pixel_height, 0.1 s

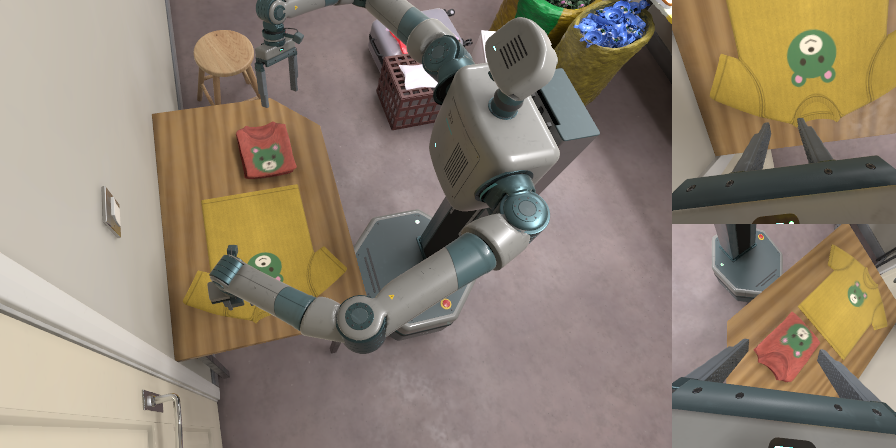R -88 1151 990, 8 92 -39, -62 -26 -74, 128. L -169 1285 343, 0 100 0, 97 0 24, 50. Base. Camera 1387, 7 90 42, 100 -8 0

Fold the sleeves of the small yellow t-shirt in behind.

R267117191502518488500 L240302103 B500500500
